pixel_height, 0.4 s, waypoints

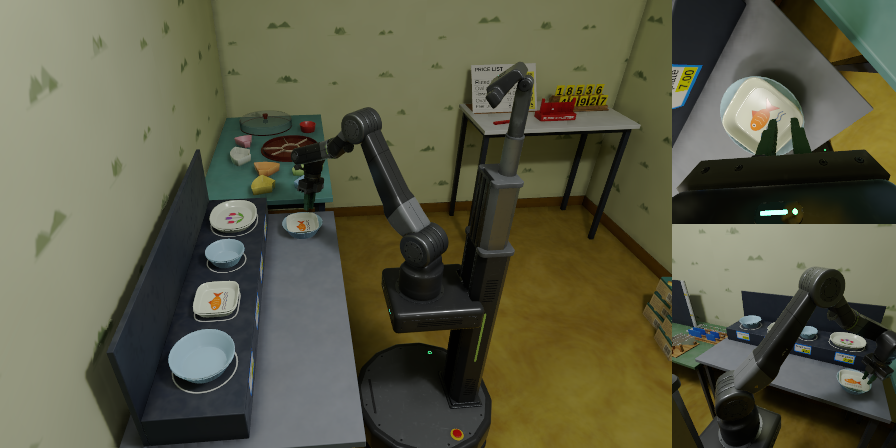R -123 964 1649, -14 98 -13, 61 19 77, 18. Base. Camera 1055, -1 54 84, 100 1 0

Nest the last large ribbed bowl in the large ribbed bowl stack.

R313205082502485495500 B500500500
